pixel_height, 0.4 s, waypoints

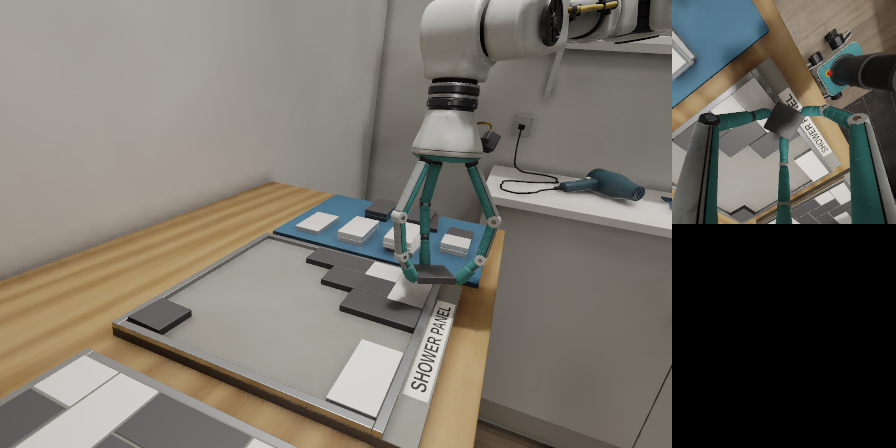R 146 234 474, 2 99 -14, 3 -14 -99, 52, tips 0 -30 199, 31 18 199, -27 16 199. Base. Camera 303, 3 36 93, 100 -8 0

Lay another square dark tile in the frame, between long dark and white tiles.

R413282069494434499486t500504499i492497498m508497498 B500500500
